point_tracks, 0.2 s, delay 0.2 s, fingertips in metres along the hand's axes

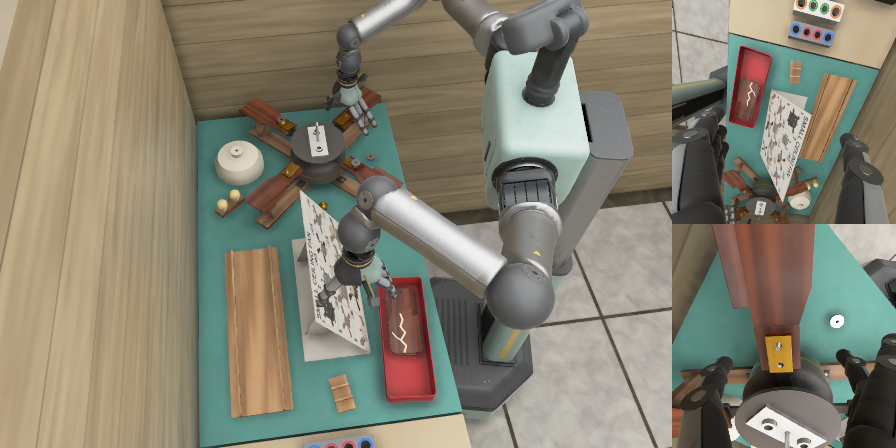R 28 -350 1947, -4 56 83, 79 52 -32, 121, tips 0 -70 145, 23 102 129, 0 68 147, -23 103 129. L 42 144 1255, 1 56 83, -96 22 -14, 126, tips 0 76 145, 23 -74 147, 0 -74 147, -23 -74 147. Base. Camera 1565, 0 -56 -83
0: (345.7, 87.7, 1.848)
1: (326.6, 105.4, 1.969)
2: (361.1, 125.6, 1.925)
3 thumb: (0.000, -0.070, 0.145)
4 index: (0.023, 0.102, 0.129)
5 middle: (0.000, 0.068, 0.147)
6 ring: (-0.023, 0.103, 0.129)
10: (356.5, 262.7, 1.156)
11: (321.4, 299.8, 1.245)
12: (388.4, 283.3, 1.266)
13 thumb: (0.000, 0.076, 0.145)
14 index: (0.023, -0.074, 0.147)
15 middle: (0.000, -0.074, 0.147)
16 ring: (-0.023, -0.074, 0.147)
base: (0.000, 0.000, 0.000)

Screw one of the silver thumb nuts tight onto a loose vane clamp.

0: (349.4, 85.7, 1.830)
1: (333.5, 106.4, 1.946)
2: (362.2, 121.5, 1.911)
3 thumb: (0.000, -0.057, 0.145)
4 index: (0.023, 0.102, 0.130)
5 middle: (0.000, 0.051, 0.147)
10: (356.6, 262.8, 1.156)
11: (321.5, 299.9, 1.245)
12: (388.4, 283.4, 1.266)
